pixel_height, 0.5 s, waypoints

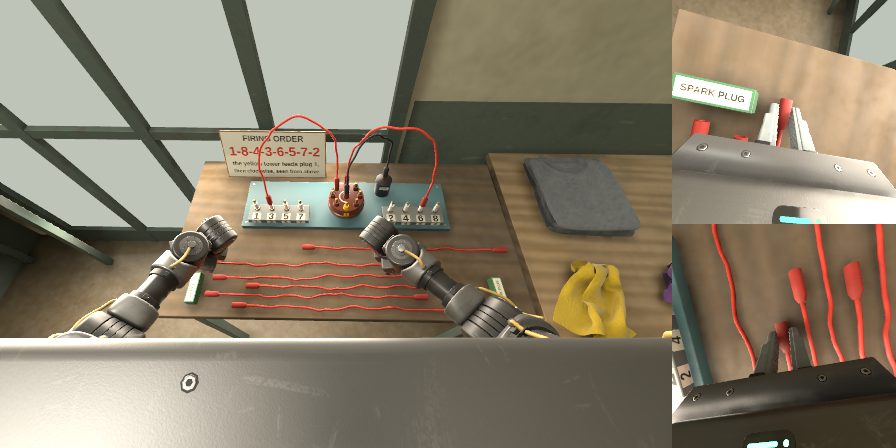R 194 802 321, 43 91 0, -2 1 -100, 16. L -401 803 331, -50 86 1, 1 0 100, 16. Base. Head 0 60. Camera 818, 0 87 50, 100 0 0

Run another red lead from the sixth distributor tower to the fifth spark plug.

R400260028505504502484 L202258029505496499484 B500500500 E503499
